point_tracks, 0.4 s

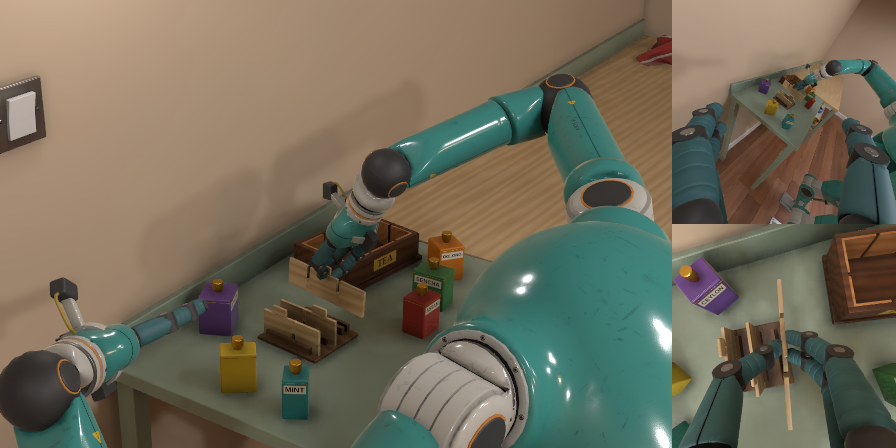R -14 74 1789, -37 63 68, 73 -26 64, 0, tips 0 -8 145, 12 8 146, -12 8 146. L -220 114 1221, 19 -15 97, 92 -31 -23, 126, tips 0 75 145, 12 -74 147, -12 -74 147. Base. Camera 918, 1 -91 -42
0: (354.9, 221.7, 1.707)
1: (321.6, 271.0, 1.782)
2: (330.7, 267.4, 1.795)
3: (0.000, -0.008, 0.145)
4: (0.012, 0.008, 0.146)
5: (-0.012, 0.008, 0.146)
10: (89.2, 356.3, 1.105)
11: (193.4, 308.1, 1.205)
12: (74.9, 346.4, 1.238)
13: (0.000, 0.075, 0.145)
14: (0.012, -0.074, 0.147)
15: (-0.012, -0.074, 0.147)
base: (0.000, 0.000, 0.000)

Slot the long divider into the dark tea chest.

0: (349.7, 195.3, 1.747)
1: (332.1, 239.8, 1.841)
2: (343.8, 238.8, 1.846)
3: (0.000, 0.022, 0.124)
4: (0.012, -0.017, 0.132)
5: (-0.012, -0.017, 0.132)
10: (89.3, 356.2, 1.105)
11: (193.5, 308.0, 1.205)
12: (75.0, 346.4, 1.238)
